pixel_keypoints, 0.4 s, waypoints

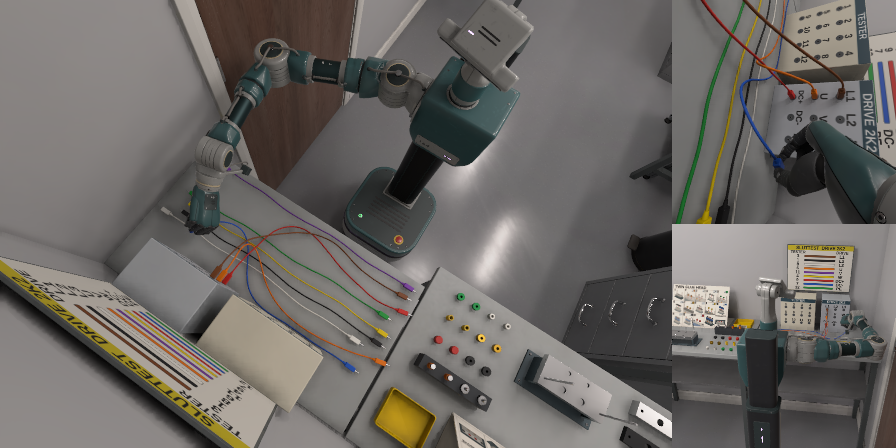R -379 10 940, -68 44 59, 36 90 -26, 0, tips 14 36 124, 18 57 125, 7 45 63, -10 42 56, -22 42 51. Base. Camera 1003, 6 -29 -95

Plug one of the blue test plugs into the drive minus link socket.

R396478492377519485384530485t505526488i503474487m500500500r501500500l500500500 B500500501
